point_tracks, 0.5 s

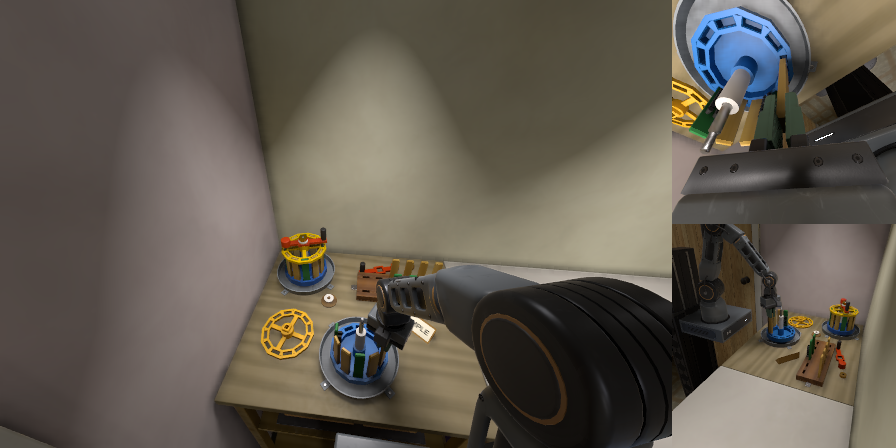R 127 298 613, 0 81 59, 80 35 -48, 8. Base. Camera 769, 0 -81 -59
0: (391.3, 312.4, 0.543)
1: (379.9, 337.0, 0.620)
2: (389.8, 343.4, 0.607)
base: (0.000, 0.000, 0.000)

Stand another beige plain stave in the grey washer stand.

0: (389.9, 319.2, 0.556)
1: (380.3, 343.3, 0.631)
2: (387.2, 347.9, 0.622)
